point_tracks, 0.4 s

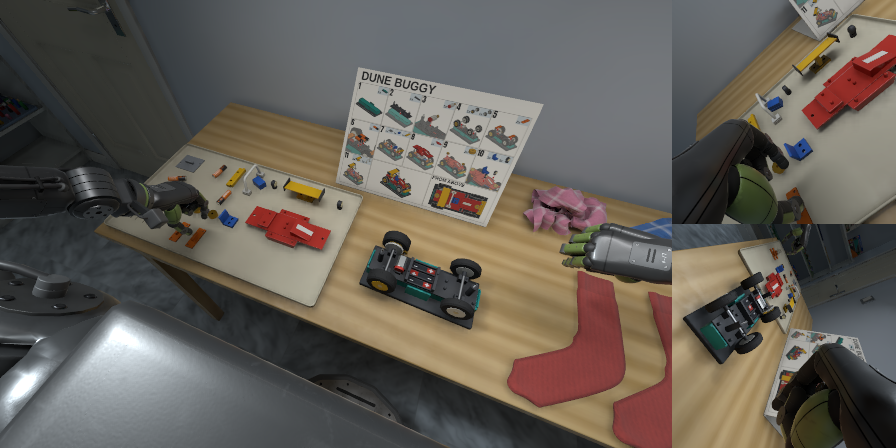R 420 69 522, 1 14 99, -94 -34 5, 0, tips 21 44 80, 17 48 124, 6 43 75, -10 40 66, -22 39 60. L -317 -4 658, 0 58 81, -46 72 -51, 19, tips 15 -23 124, 15 -71 125, 6 -43 74, -10 -40 66, -21 -39 59. Base. Head 22 55. Camera 626, 0 -58 -82
0: (637.9, 260.5, 0.403)
1: (574.8, 263.2, 0.522)
2: (563.8, 259.3, 0.523)
3: (0.021, 0.044, 0.080)
4: (0.017, 0.048, 0.124)
5: (0.006, 0.043, 0.075)
6: (-0.010, 0.040, 0.066)
7: (-0.022, 0.039, 0.060)
10: (170.2, 184.7, 0.560)
11: (188.5, 227.7, 0.647)
12: (200.9, 215.1, 0.668)
13: (0.015, -0.023, 0.124)
14: (0.015, -0.071, 0.125)
15: (0.006, -0.043, 0.074)
16: (-0.010, -0.040, 0.066)
17: (-0.021, -0.039, 0.059)
base: (0.000, 0.000, 0.000)
head: (0.388, 0.955)

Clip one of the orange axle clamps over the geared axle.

0: (637.8, 260.2, 0.403)
1: (574.7, 263.0, 0.522)
2: (563.8, 259.1, 0.523)
3: (0.021, 0.045, 0.080)
4: (0.017, 0.047, 0.125)
5: (0.006, 0.044, 0.075)
10: (157.9, 186.7, 0.584)
11: (177.9, 228.3, 0.671)
12: (188.9, 215.3, 0.692)
15: (0.006, -0.043, 0.075)
